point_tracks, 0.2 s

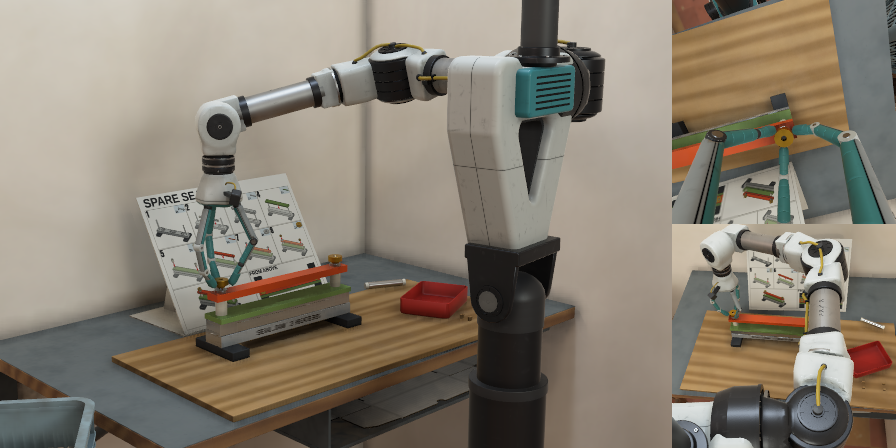R -215 103 1920, -1 98 22, -100 -2 4, 29, tips 0 -21 199, 18 10 199, -18 10 199. Base. Camera 674, 0 -98 -22
0: (218.5, 215.4, 1.894)
1: (232.7, 278.5, 1.919)
2: (206.5, 278.0, 1.921)
3: (0.000, -0.021, 0.199)
4: (0.018, 0.010, 0.199)
5: (-0.018, 0.010, 0.199)
base: (0.000, 0.000, 0.000)

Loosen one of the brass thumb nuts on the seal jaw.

0: (218.5, 215.5, 1.893)
1: (233.9, 278.6, 1.919)
2: (205.5, 278.1, 1.921)
3: (0.000, -0.022, 0.199)
4: (0.021, 0.012, 0.199)
5: (-0.019, 0.012, 0.199)
